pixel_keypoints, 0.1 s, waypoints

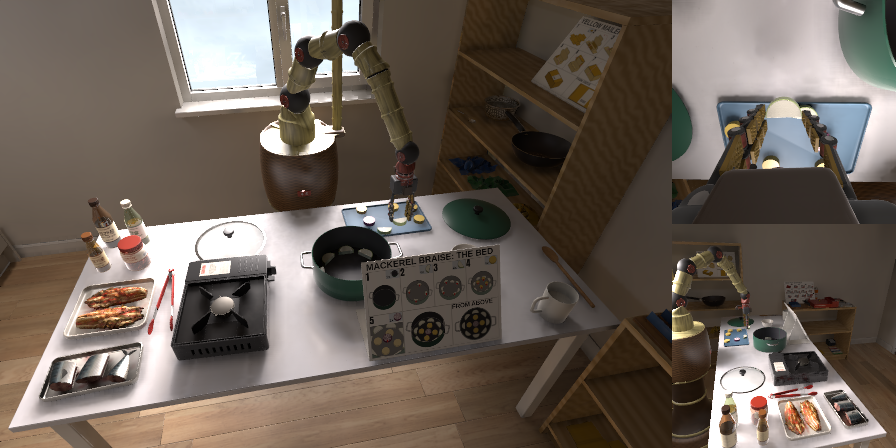R 252 -34 1490, 1 77 63, -97 15 -17, 56. Base. Camera 1022, -1 -77 -63

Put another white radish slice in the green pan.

R560450435564487442550494435 B500500500
